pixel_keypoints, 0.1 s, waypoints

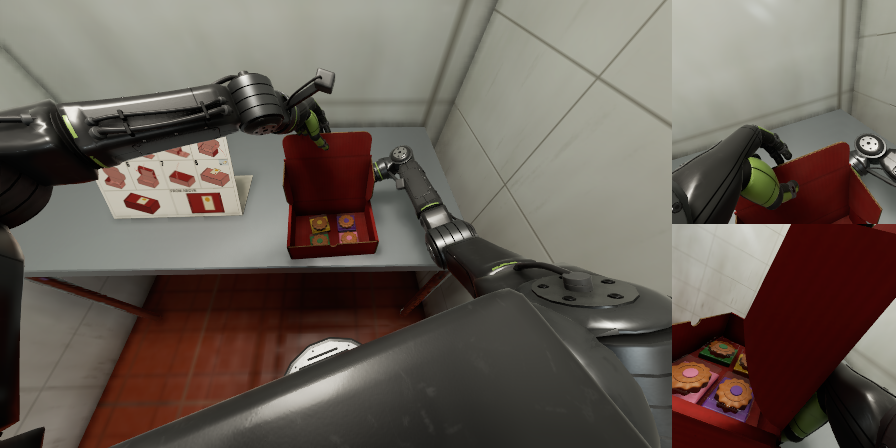R 19 -73 730, -42 67 61, -91 -26 -33, 73, tips 15 3 125, 23 90 125, 7 91 125, -10 40 66, -21 39 59. L -28 -202 524, 42 34 84, 8 91 -41, 29, tips 15 -25 125, 24 -69 126, 6 -69 125, -10 -40 66, -21 -39 60. Base. Head -19 55. Camera 1403, 0 -57 -82

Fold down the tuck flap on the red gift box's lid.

R521422498515472496492461501t500500500i500500500m500500500r499500499l500500498 L458308497488384497486357501t500500500i500500499m500500500r500500500l500499499 B500499500 E504500
